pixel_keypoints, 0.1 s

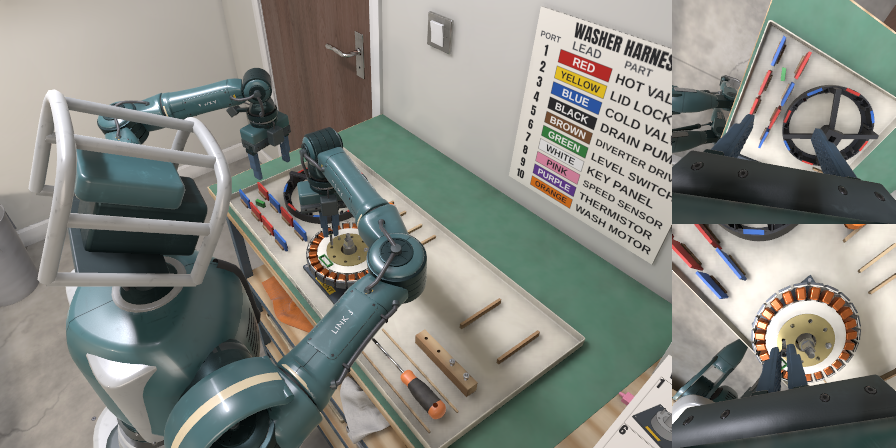R -12 12 1091, 6 74 67, 99 -14 6, 10. L -155 -143 1252, 7 74 66, 68 -53 52, 80. Base. Camera 878, -7 -74 -67

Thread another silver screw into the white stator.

R489442503489509503498507502 B500500500
